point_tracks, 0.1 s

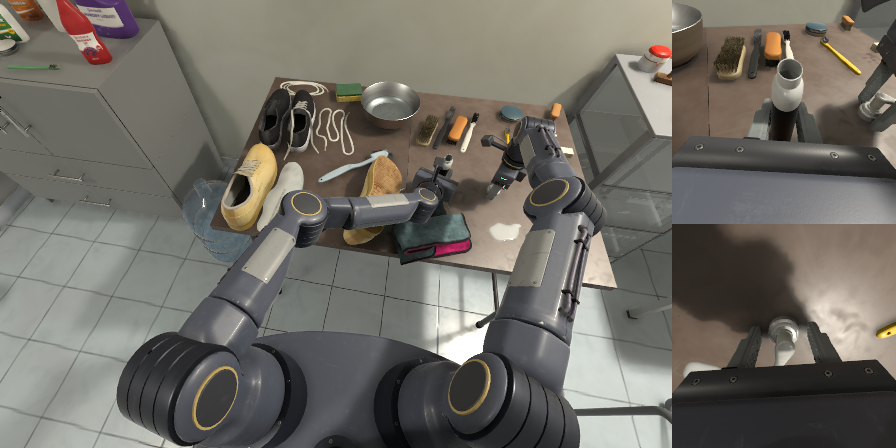R 476 -107 950, 2 50 87, 56 -72 40, 56. L 316 -156 934, 49 -50 71, 85 45 -28, 28. Camera 1492, 0 -52 -85
0: (512.5, 160.7, 0.846)
1: (489.1, 196.1, 0.935)
2: (498.2, 178.9, 0.965)
10: (430.9, 187.3, 0.849)
11: (450.0, 173.4, 0.927)
12: (434.8, 166.9, 0.940)

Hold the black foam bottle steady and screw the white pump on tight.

0: (512.2, 161.0, 0.845)
1: (490.3, 193.6, 0.939)
2: (496.5, 181.8, 0.960)
10: (431.1, 187.3, 0.849)
11: (449.5, 173.1, 0.928)
12: (435.4, 167.1, 0.940)
